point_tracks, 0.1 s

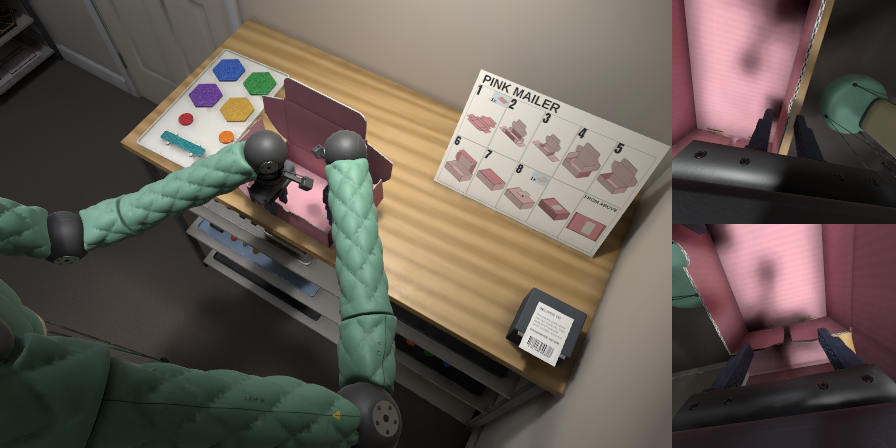R 22 -41 1174, 2 49 87, 55 -73 40, 90. L -139 -47 1201, 2 48 88, -55 74 -39, 30. Base. Camera 1095, -2 -48 -87
0: (344.3, 176.6, 1.069)
1: (331.3, 222.9, 1.152)
2: (357.0, 189.1, 1.196)
10: (270.4, 175.3, 1.096)
11: (270.9, 211.1, 1.191)
12: (283.2, 196.2, 1.210)
base: (0.000, 0.000, 0.000)

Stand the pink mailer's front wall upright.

0: (344.4, 177.2, 1.071)
1: (331.5, 223.3, 1.154)
2: (357.1, 189.5, 1.197)
10: (260.8, 167.4, 1.069)
11: (263.4, 205.8, 1.163)
12: (275.9, 188.2, 1.185)
